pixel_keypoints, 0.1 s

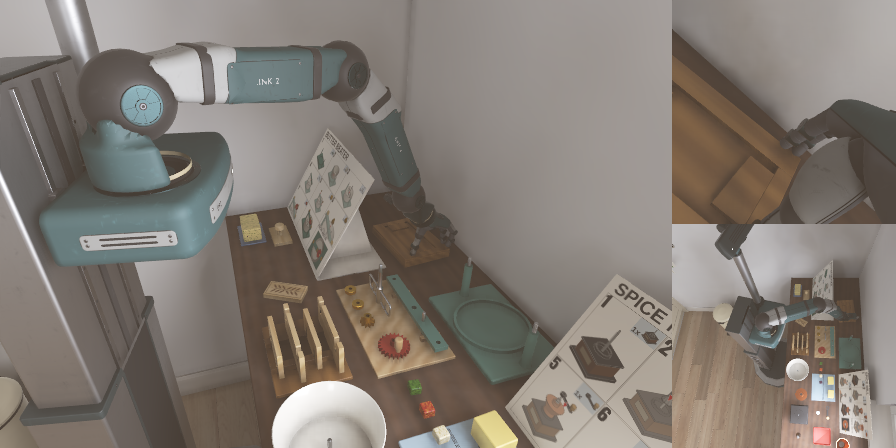R 256 59 1161, -2 78 63, 89 -27 36, 91, tips 16 -7 124, 21 97 127, 4 100 126. Base. Camera 1456, -2 -87 -50

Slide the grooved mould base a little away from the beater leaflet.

R595484471570542487608522478t499495498i500509497m500506499 B500500500
